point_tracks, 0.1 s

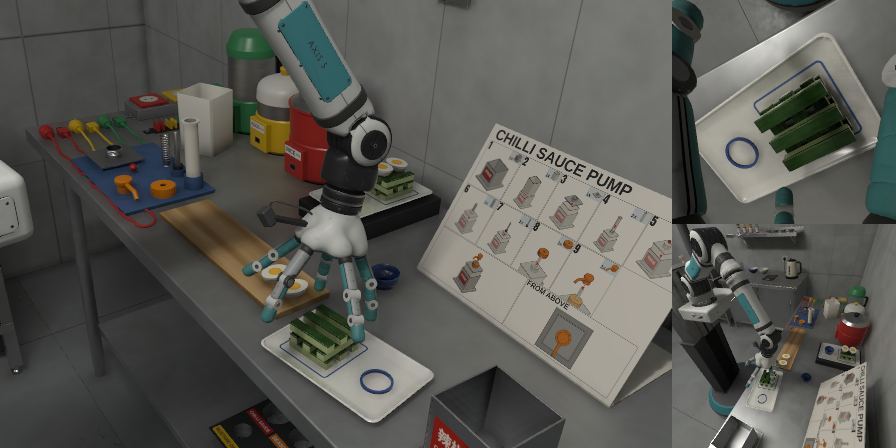R -33 117 970, -26 93 26, 64 -4 77, 158, tips 0 -90 147, 108 -35 134, 53 73 147, -53 73 146, -112 -36 130. Camera 672, 5 -87 -48
0: (333.5, 226.5, 0.938)
1: (268.8, 311.9, 0.901)
2: (350.3, 295.4, 1.038)
3: (0.000, -0.090, 0.147)
4: (0.108, -0.035, 0.134)
5: (0.053, 0.073, 0.147)
6: (-0.053, 0.073, 0.146)
7: (-0.112, -0.036, 0.130)

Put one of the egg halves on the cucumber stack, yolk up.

0: (332.8, 223.1, 0.940)
1: (268.0, 308.1, 0.902)
2: (349.4, 292.3, 1.040)
3: (0.000, -0.089, 0.147)
4: (0.111, -0.036, 0.130)
5: (0.052, 0.072, 0.147)
6: (-0.053, 0.073, 0.147)
7: (-0.112, -0.036, 0.129)
